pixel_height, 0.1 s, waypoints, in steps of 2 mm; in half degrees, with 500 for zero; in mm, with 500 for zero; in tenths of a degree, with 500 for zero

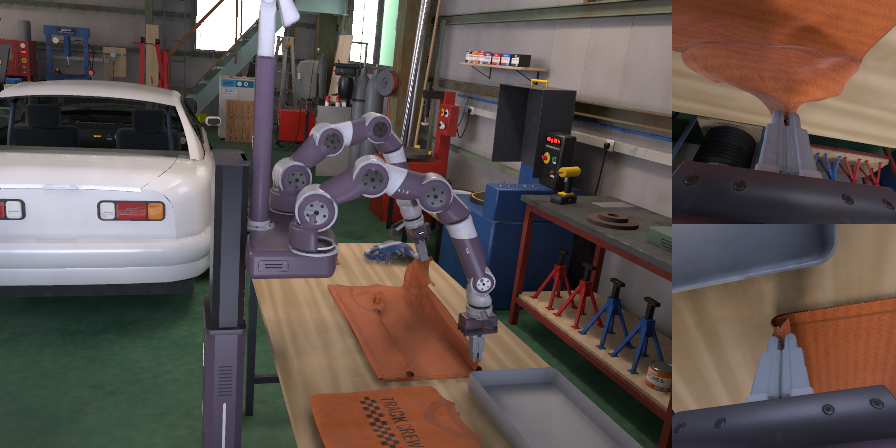R 439 778 1549, 7 100 2, -97 7 -23, 5. L 352 671 2057, 35 93 8, -24 0 97, 4. Base. Camera 1654, 2 27 96, 100 -7 0

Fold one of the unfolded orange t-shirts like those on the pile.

R472353440500500501495 L415252498500501498497 B499500500
